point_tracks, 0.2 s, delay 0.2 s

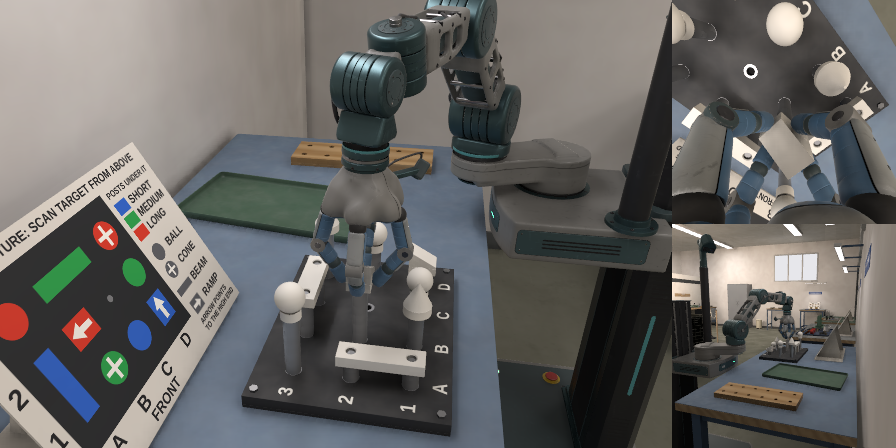R 34 68 797, -2 89 46, -18 45 -88, 38, tips 0 -28 156, 24 0 157, 0 29 157, -24 0 157. Base. Camera 571, 0 -88 -47
0: (362.9, 192.7, 0.742)
1: (362.6, 261.5, 0.822)
2: (356.4, 283.5, 0.771)
3: (0.000, -0.028, 0.156)
4: (0.024, 0.000, 0.157)
5: (0.000, 0.029, 0.157)
6: (-0.024, 0.000, 0.157)
base: (0.000, 0.000, 0.000)

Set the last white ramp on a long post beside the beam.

0: (363.0, 198.5, 0.745)
1: (362.0, 269.1, 0.819)
2: (357.3, 285.7, 0.781)
3: (0.000, -0.018, 0.152)
4: (0.008, 0.000, 0.149)
5: (0.000, 0.012, 0.149)
6: (-0.006, 0.000, 0.148)
